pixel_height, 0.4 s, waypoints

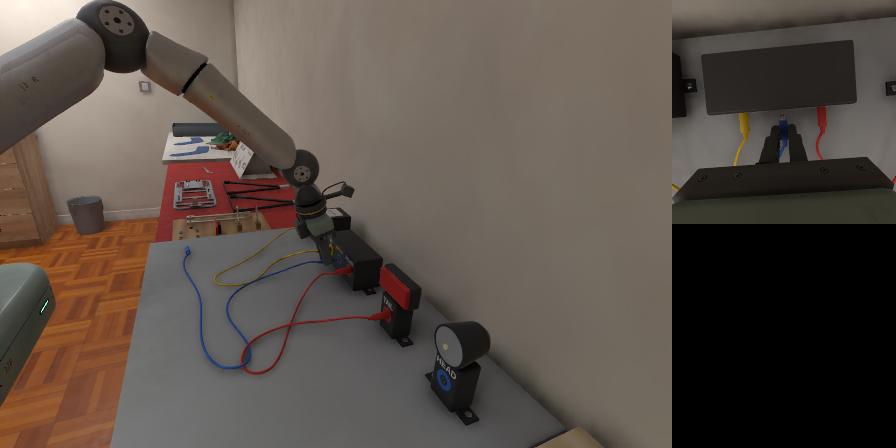R -7 374 715, 26 96 11, 38 0 -92, 11. Base. Camera 424, 2 37 93, 100 -4 0

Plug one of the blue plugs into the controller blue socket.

R331256050500500500489 B500500500
